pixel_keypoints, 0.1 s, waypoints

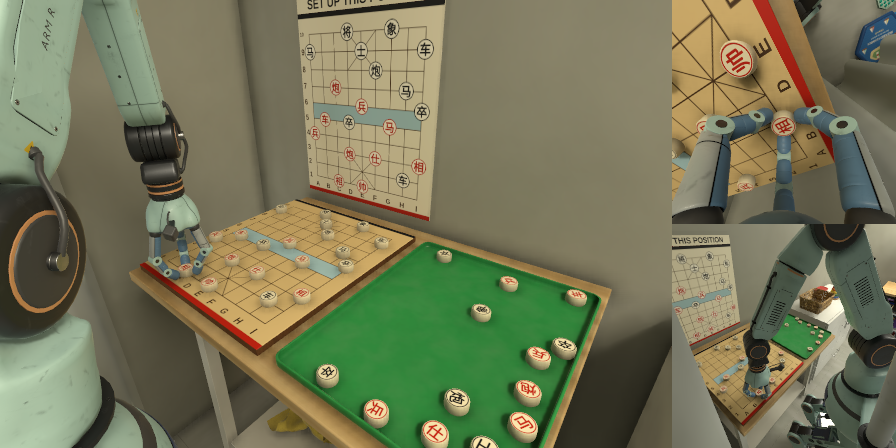R -294 84 743, 4 90 43, -98 -4 17, 29, tips 0 -23 146, 19 11 147, -20 11 147. Base. Camera 413, -4 -90 -43

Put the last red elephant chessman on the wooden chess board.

R336475497365562495333558500t500489500i511507500m490506500 B500500500
